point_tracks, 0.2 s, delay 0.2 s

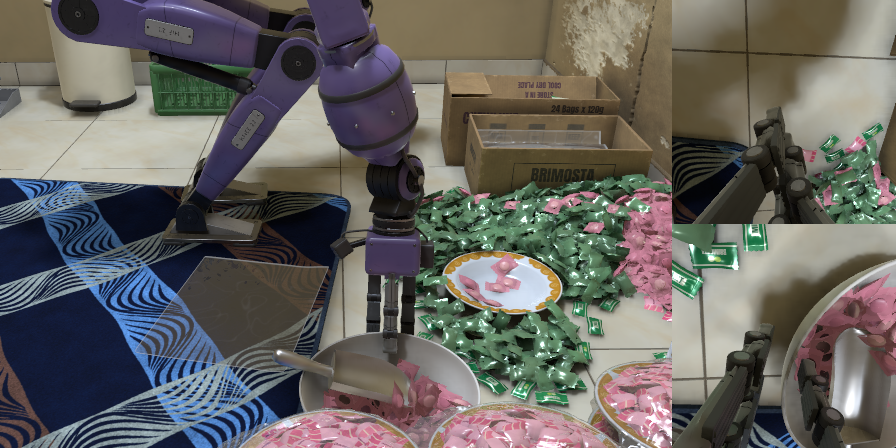R 84 171 1066, -1 98 22, -9 22 -97, 32. L 62 -309 1719, 9 87 48, 96 -20 18, 0. Camera 745, 0 -88 -47
0: (391.6, 259.0, 1.040)
1: (389.3, 327.4, 1.091)
2: (388.9, 340.0, 1.041)
10: (356.1, 51.7, 1.661)
11: (363.7, 98.6, 1.721)
12: (356.1, 100.0, 1.717)

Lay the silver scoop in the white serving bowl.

0: (391.6, 260.4, 1.039)
1: (389.4, 328.9, 1.091)
2: (389.0, 341.4, 1.040)
10: (356.2, 51.6, 1.661)
11: (363.8, 98.5, 1.721)
12: (356.2, 99.9, 1.717)
